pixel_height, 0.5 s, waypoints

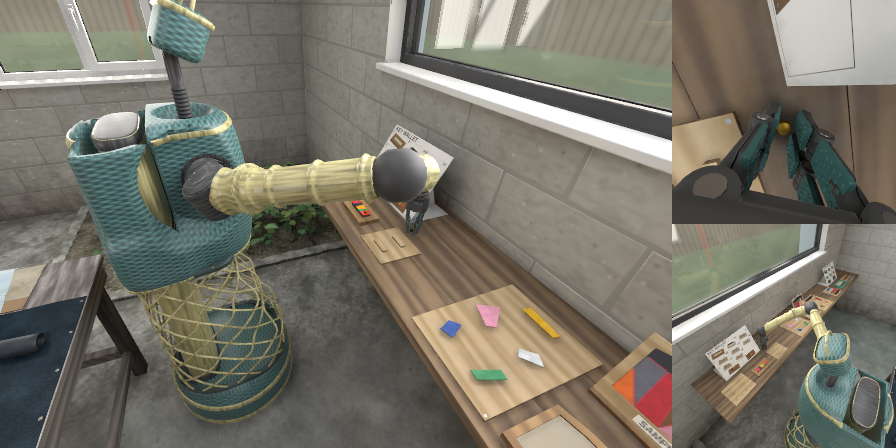R 307 711 1016, 0 100 1, 99 0 -16, 19. Base. Camera 733, 1 57 82, 100 -1 0

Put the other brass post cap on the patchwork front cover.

R412224025500500500481 B500500500
